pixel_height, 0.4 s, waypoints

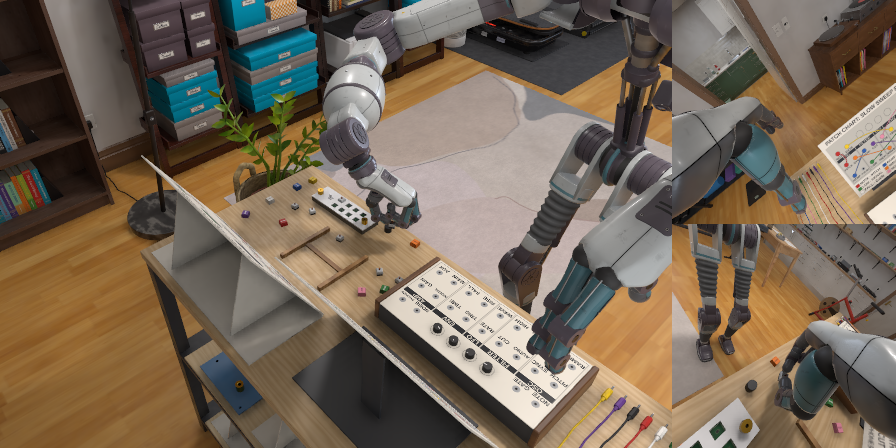R 126 879 994, 0 100 -1, 93 0 -37, 1, tips 24 41 134, 27 71 136, 9 55 79. L 262 452 369, 0 100 0, 86 0 51, 119, tips 22 14 152, 30 -130 154, 6 -130 154. Base. Camera 936, -1 66 75, 100 1 0

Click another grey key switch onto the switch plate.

R376209069501446500499t501507497i501494497m500499500 L595316483 B500500500
